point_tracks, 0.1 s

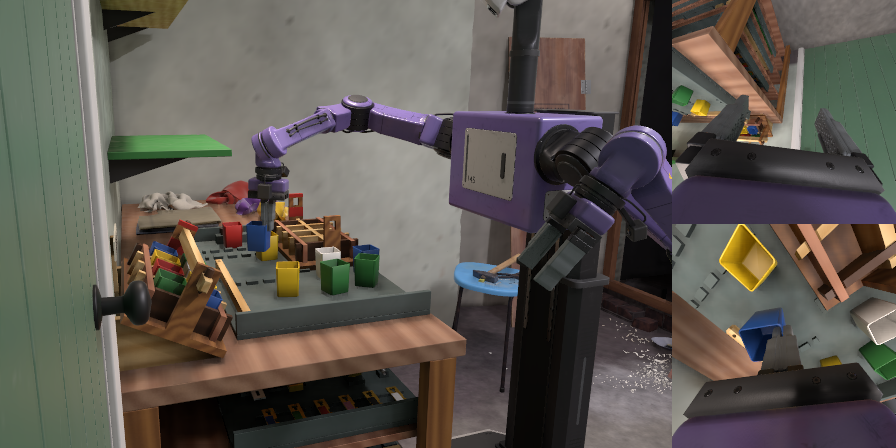R -176 5 1486, -4 97 23, 99 8 -15, 2. L 307 67 875, -57 79 23, -8 22 -97, 94. Base. Camera 470, 1 -97 -23
0: (267.7, 178.9, 1.459)
1: (262.9, 224.4, 1.487)
2: (271.0, 225.1, 1.484)
10: (589.7, 204.7, 0.847)
11: (546.8, 279.1, 0.819)
12: (527.5, 256.6, 0.930)
base: (0.000, 0.000, 0.000)

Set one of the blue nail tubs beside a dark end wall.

0: (271.3, 163.2, 1.482)
1: (267.3, 208.2, 1.514)
2: (274.3, 208.9, 1.508)
10: (590.0, 204.7, 0.847)
11: (547.0, 279.0, 0.820)
12: (527.6, 256.6, 0.930)
